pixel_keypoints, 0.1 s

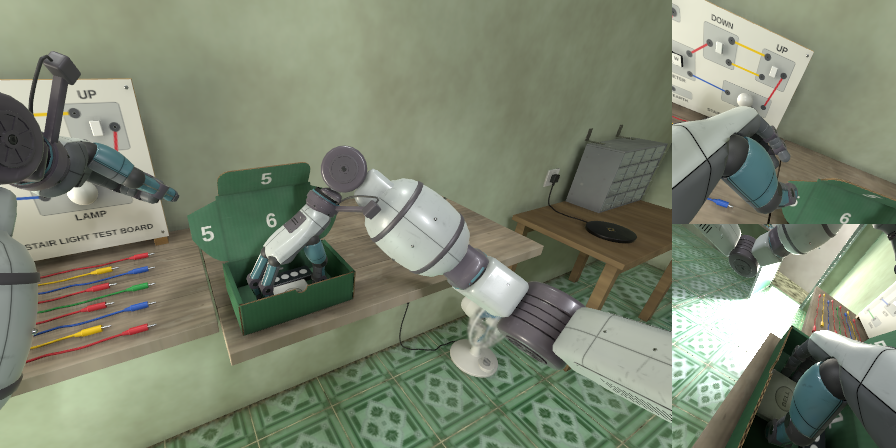R -81 131 630, -1 89 46, -89 20 -41, 70, tips 22 13 153, 29 103 155, 5 104 154. L -291 -55 534, 53 30 79, 77 22 -60, 34, tips 21 -31 153, 30 -85 155, 6 -85 154. Base. Camera 1250, 2 -89 -46

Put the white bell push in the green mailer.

R454518497480587500434609496t500500500i500501500m500501500 L236397501330452498314444503t500500500i500499501m500500500 B500500500
